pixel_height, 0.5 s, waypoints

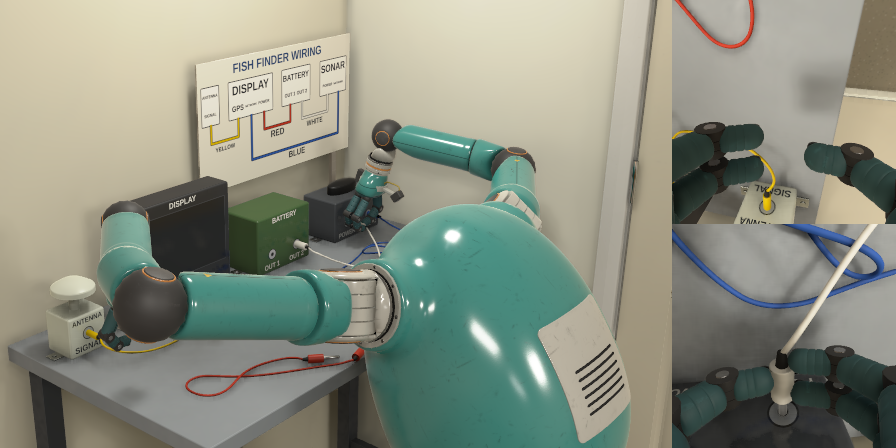R 65 832 2192, -25 97 5, -58 -10 -81, 9, tips 0 -15 129, 12 11 131, -12 11 131. L -323 770 1502, -4 96 26, -64 18 -75, 25, tips 0 21 130, 12 -21 131, -12 -20 130. Base. Camera 869, 0 35 94, 100 -1 0

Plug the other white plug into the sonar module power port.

R352225038500500500491t500520485i500484491m500482489 L135337099500500500499t500500500i500500499m500499500 B500500500
